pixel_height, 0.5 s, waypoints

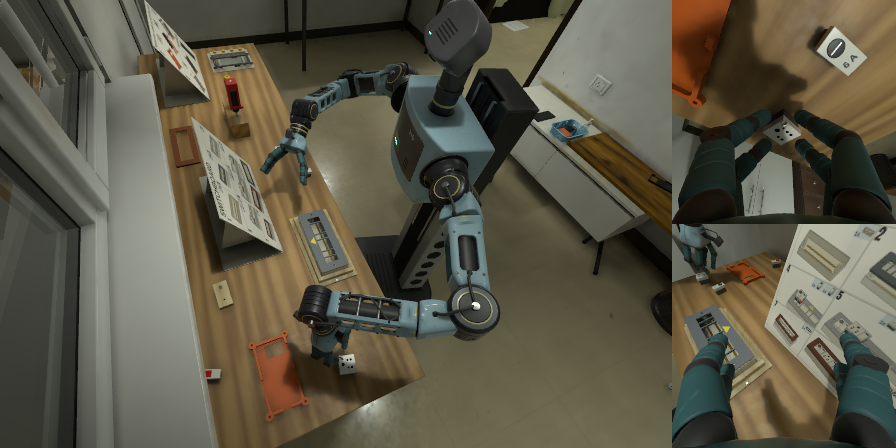R -100 764 723, -25 54 -80, -95 0 30, 112, tips 19 -66 131, 19 66 131, -19 66 131, -19 -66 131. L 69 862 214, 25 96 -15, 52 0 86, 23, tips 19 18 132, 19 -21 132, -19 -21 132, -19 21 131. Base. Camera 933, 7 81 58, 100 -9 0

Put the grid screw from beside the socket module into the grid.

R265148199499539501500t500501500i500499500m500499500r500501501 L333348071500500500490t500497500i500505500m500506500r500495500 B500500500
